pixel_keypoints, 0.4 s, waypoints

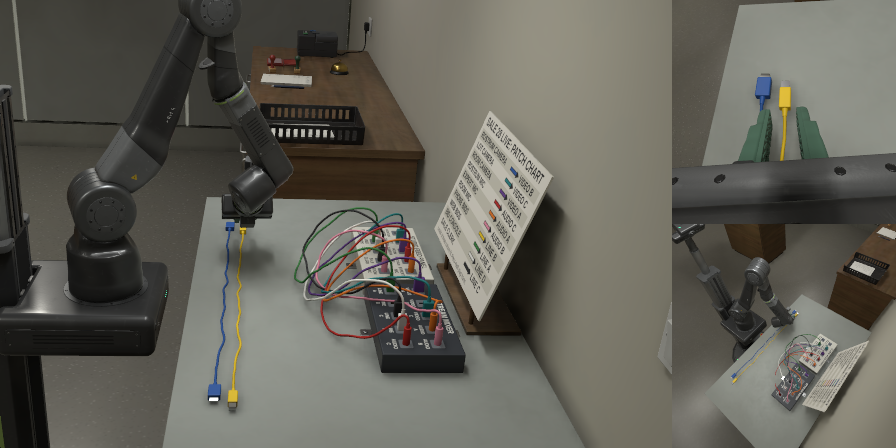R -214 -15 1879, -17 25 95, 98 -1 18, 24. Base. Camera 1664, 6 -92 -39

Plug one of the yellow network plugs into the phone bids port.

R406485532398504532416504530 B500500500
